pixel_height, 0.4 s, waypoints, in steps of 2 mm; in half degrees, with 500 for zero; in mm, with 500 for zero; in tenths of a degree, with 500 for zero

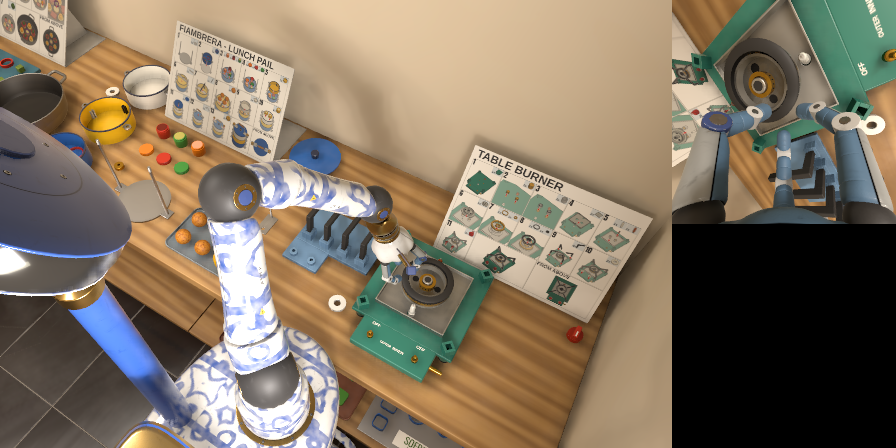R 163 1078 645, 33 94 -1, -94 33 8, 33, tips 0 -25 146, 21 12 147, -21 12 147. Base. Camera 2079, 1 81 58, 100 -1 0

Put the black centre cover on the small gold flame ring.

R402267501500500500499t500500500i499499499m500500500 B484479500
